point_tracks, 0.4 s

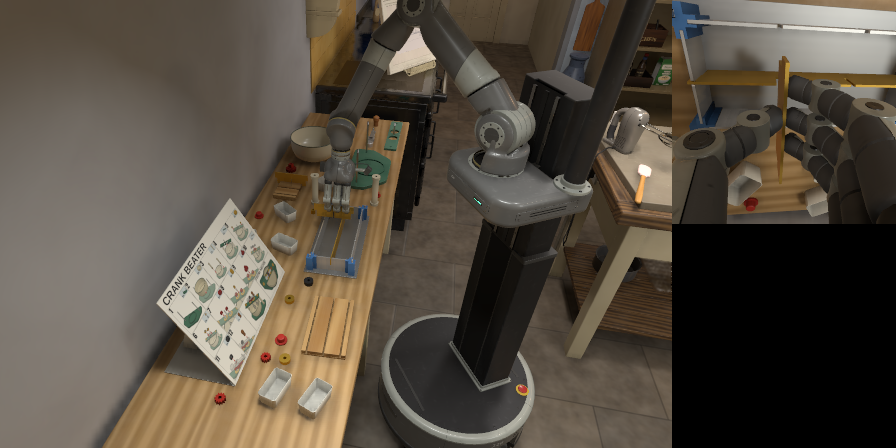R 8 -62 1581, -4 86 52, -17 50 -85, 0, tips 0 -12 174, 30 9 177, 0 9 177, -30 9 177. Base. Camera 1036, 1 -79 -61
0: (338.8, 172.0, 1.519)
1: (337.8, 203.2, 1.589)
2: (336.8, 206.0, 1.572)
3: (0.000, -0.012, 0.174)
4: (0.030, 0.009, 0.177)
5: (0.000, 0.009, 0.177)
6: (-0.030, 0.009, 0.177)
base: (0.000, 0.000, 0.000)

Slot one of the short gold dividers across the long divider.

0: (347.1, 175.5, 1.523)
1: (345.8, 206.6, 1.592)
2: (344.8, 209.4, 1.575)
3: (0.000, 0.007, 0.165)
4: (0.030, 0.000, 0.173)
5: (0.000, -0.001, 0.173)
6: (-0.030, -0.002, 0.173)
